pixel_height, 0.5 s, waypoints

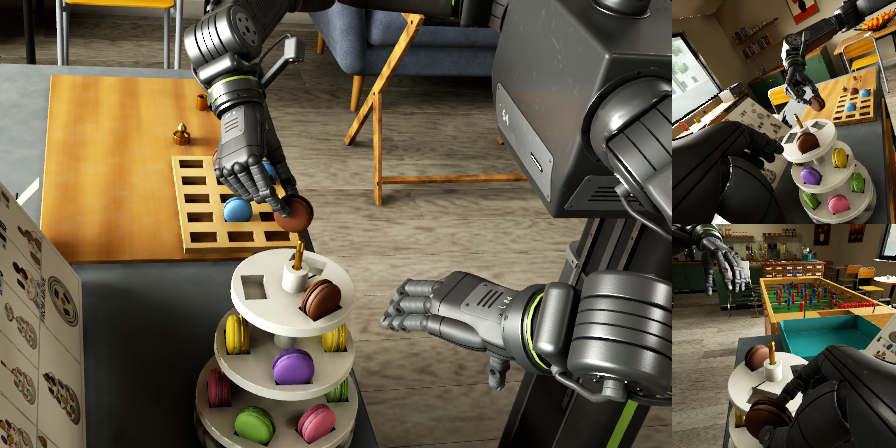R 25 555 832, 63 75 -21, -28 -3 -96, 11, tips 13 22 105, 13 54 105, 6 37 55, -8 35 48, -18 35 44. L 174 506 574, -4 93 36, 78 25 -57, 81, tips 13 10 103, 18 -89 104, 3 -90 105, -11 -90 102, -24 -88 86. Base. Camera 804, 8 57 82, 99 -14 0

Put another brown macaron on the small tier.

R299228248494508481489t501508498i501492498r500500500l500500500 L451340298 B500500500
